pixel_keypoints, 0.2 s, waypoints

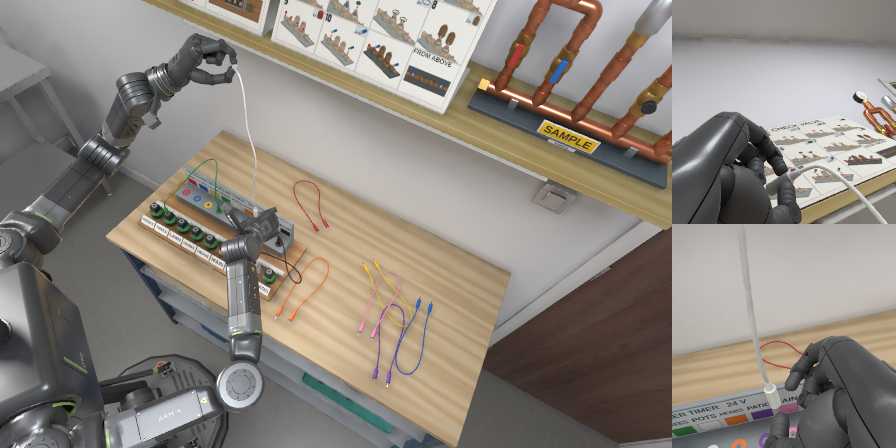R -235 -21 1138, -45 -13 88, 82 -44 35, 12, tips 17 28 106, 17 67 108, 6 43 74, -10 40 66, -21 39 59. L -200 -328 798, 93 -4 35, -27 57 77, 0, tips 18 -35 107, 19 -55 108, 6 -45 63, -10 -43 56, -22 -42 51. Base. Camera 2035, 10 -55 -83

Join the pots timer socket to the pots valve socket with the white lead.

R432485504412491501425481506t500500500i500499500m500500500l500500500 L339251500402265497402256503t500488494i503513492m500500500r500501500l500500500 B500500500
